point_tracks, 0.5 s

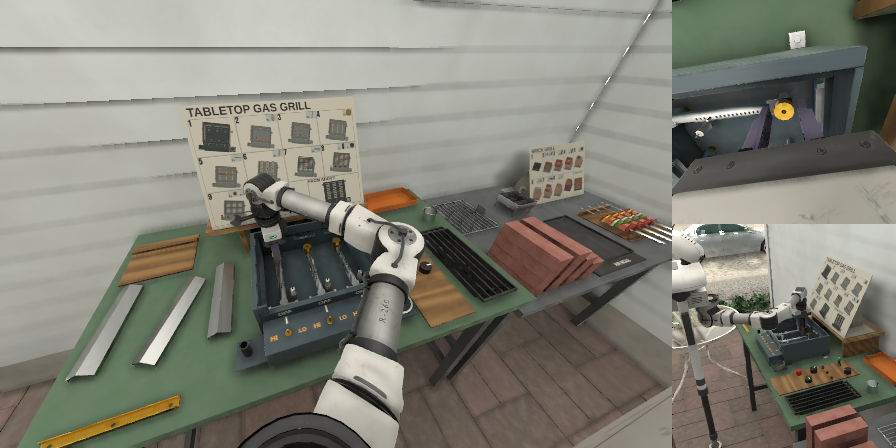R -190 87 705, 0 79 62, -39 -57 72, 36. Base. Head -19 38. Camera 1437, 0 -79 -62
0: (267.6, 220.3, 0.630)
1: (276.4, 256.6, 0.684)
2: (273.0, 244.9, 0.725)
base: (0.000, 0.000, 0.000)
head: (-0.325, 0.664)

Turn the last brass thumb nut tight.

0: (267.3, 220.4, 0.630)
1: (277.6, 251.2, 0.703)
2: (271.8, 250.0, 0.707)
